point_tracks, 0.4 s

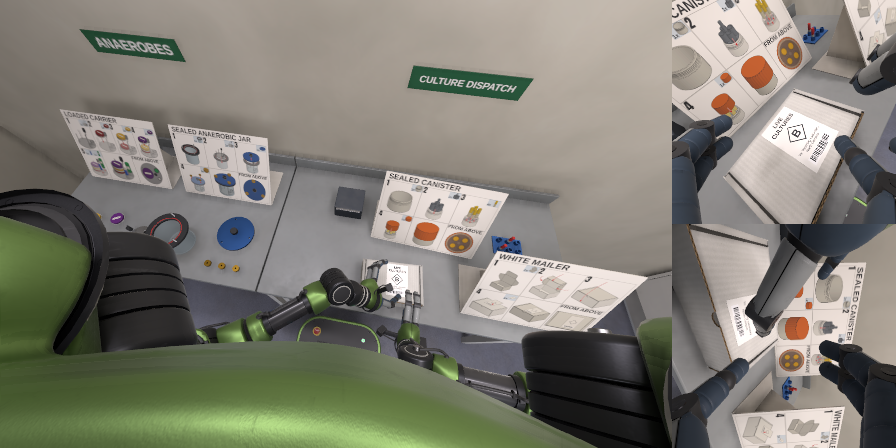R 220 244 743, 25 -55 80, 4 -82 -58, 69, tips 0 -44 145, 12 42 147, -12 42 147. L 173 182 793, 65 -19 74, 40 91 -11, 100, tips 0 59 146, 12 -58 147, -12 -58 146. Base. Camera 1789, 0 -45 -89
0: (407.1, 340.5, 0.647)
1: (404.5, 312.4, 0.769)
2: (410.8, 294.1, 0.717)
3: (0.000, -0.044, 0.145)
4: (0.012, 0.042, 0.147)
5: (-0.012, 0.042, 0.147)
10: (368.3, 294.5, 0.705)
11: (396.5, 296.8, 0.786)
12: (380.7, 262.1, 0.800)
13: (0.000, 0.059, 0.146)
14: (0.012, -0.058, 0.147)
15: (-0.012, -0.058, 0.146)
base: (0.000, 0.000, 0.000)

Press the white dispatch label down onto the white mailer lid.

done
